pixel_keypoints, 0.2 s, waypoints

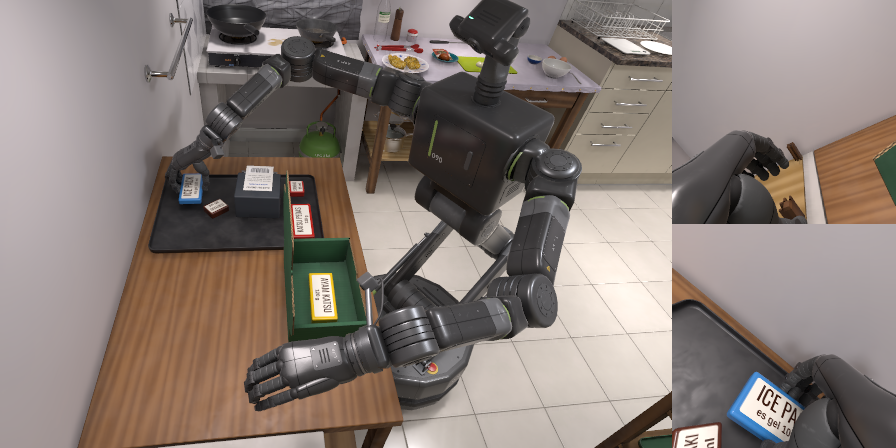R -400 -102 1162, -10 73 68, -98 6 -21, 54, tips 16 12 124, 21 81 125, 4 81 125, -12 80 121, -27 78 109. L -94 240 651, -56 59 58, 80 19 57, 55, tips 15 -12 124, 21 -82 125, 4 -82 125, -12 -83 122, -27 -84 109. Base. Camera 801, 10 -73 -68

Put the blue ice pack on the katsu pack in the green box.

R348384493366439492343441495t500513498i500492499m500497499r500498501l500501500 L479681500t500501500i500501499m500500500r500500500 B500500500
